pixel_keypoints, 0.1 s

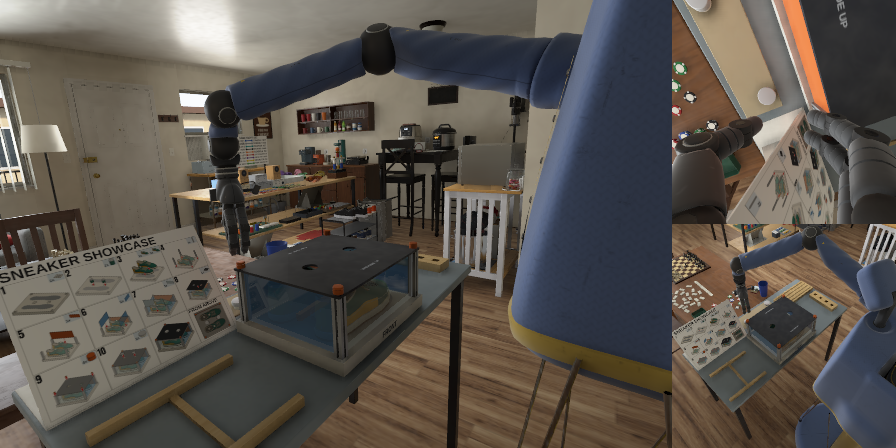R -275 53 988, 6 98 18, 47 13 -87, 57, tips 0 -40 177, 15 39 178, -15 39 178. Base. Camera 476, -4 -97 -23

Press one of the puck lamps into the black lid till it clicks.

R395482536396539540403549536t500500500i500501500m500501500 B500500500
